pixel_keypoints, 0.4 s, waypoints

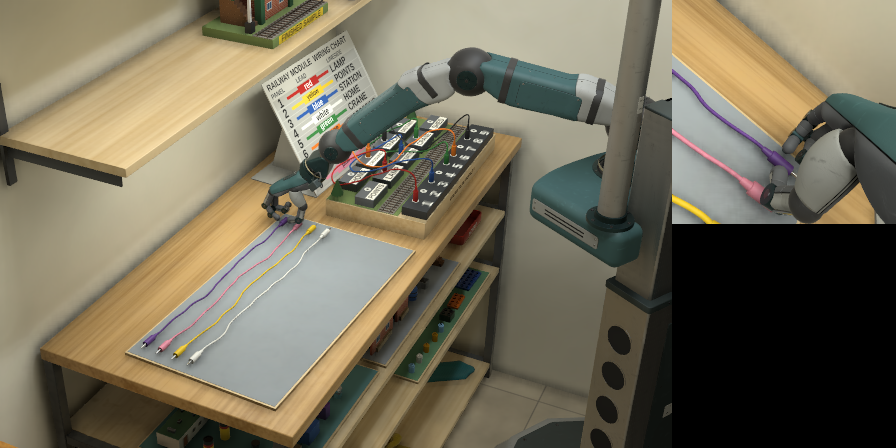R -119 -3 2446, -4 90 43, -91 -22 36, 9, tips 17 30 106, 18 65 108, 6 43 75. Base. Camera 2102, 0 -85 -52

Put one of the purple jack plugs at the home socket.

R447426501449498502442495501t501517493i503483492m500500495 B500500500
